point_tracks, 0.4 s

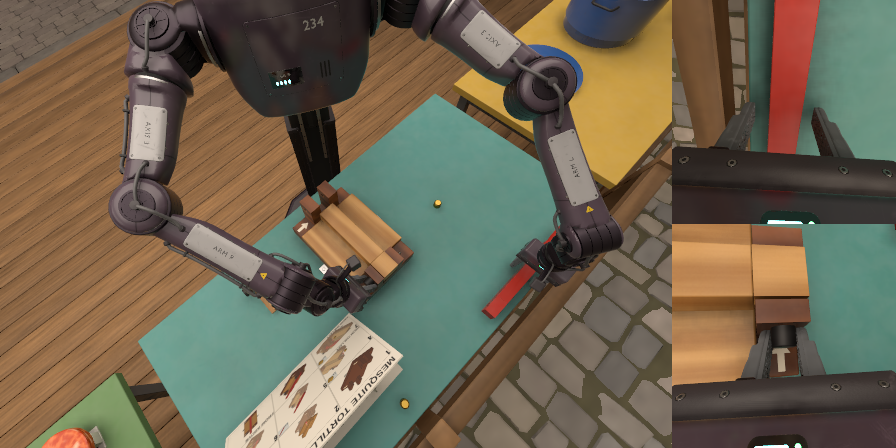R 80 155 804, 61 4 79, 64 56 -52, 25. L 512 130 839, 8 39 92, -68 -65 34, 59. Base. Camera 880, -8 -40 -91
0: (338.3, 288.9, 0.709)
1: (360.2, 277.3, 0.816)
2: (372.2, 288.7, 0.793)
10: (550.0, 258.3, 0.729)
11: (512.4, 260.9, 0.852)
12: (538.5, 281.8, 0.825)
base: (0.000, 0.000, 0.000)

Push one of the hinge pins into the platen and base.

0: (339.1, 288.4, 0.709)
1: (364.3, 279.8, 0.809)
2: (369.8, 284.9, 0.799)
10: (548.7, 258.8, 0.734)
11: (511.6, 261.5, 0.857)
12: (537.4, 282.2, 0.830)
base: (0.000, 0.000, 0.001)
